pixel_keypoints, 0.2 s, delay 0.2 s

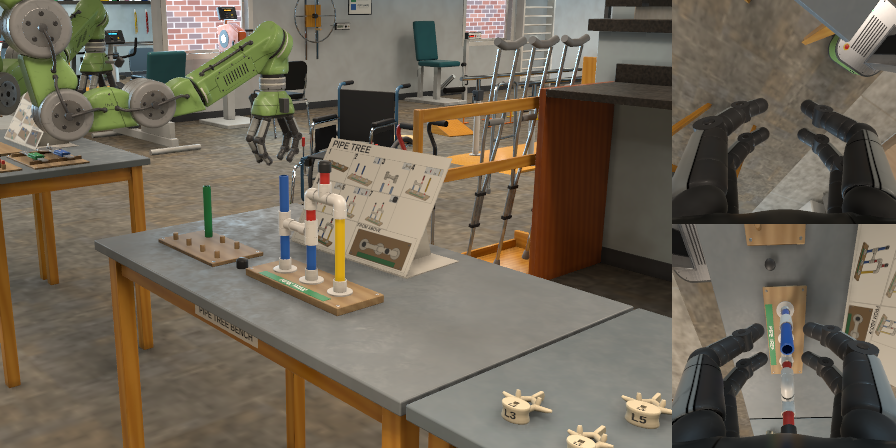R -139 -154 1850, 1 97 26, 78 -17 61, 40, tips 18 -28 147, 18 28 147, -18 28 147, -18 -27 147. L -680 -342 2342, 0 97 26, -36 25 -90, 33, tips 18 25 146, 18 -25 147, -18 -24 147, -18 24 147. Base. Camera 1467, 0 -97 -26

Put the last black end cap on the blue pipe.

R420375528410454528432449527t500500500i500499500m500500500r500500500 L261258500259323502269320498t500500500i500500500m500500500r500500500 B500500500
